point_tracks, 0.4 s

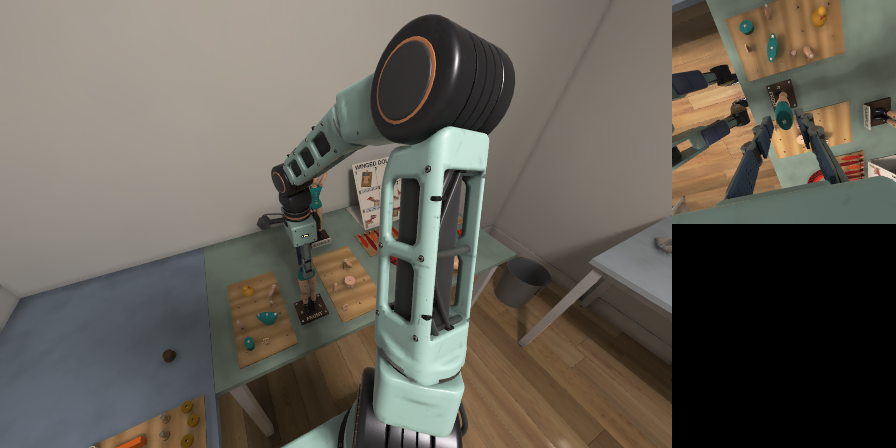R -89 115 703, 1 76 65, -41 -59 70, 41. Base. Camera 766, 0 -77 -64
0: (299.2, 232.2, 0.625)
1: (307.1, 271.4, 0.682)
2: (300.1, 256.3, 0.724)
base: (0.000, 0.000, 0.000)

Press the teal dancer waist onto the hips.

0: (282.9, 234.1, 0.598)
1: (290.9, 275.1, 0.653)
2: (289.0, 259.4, 0.696)
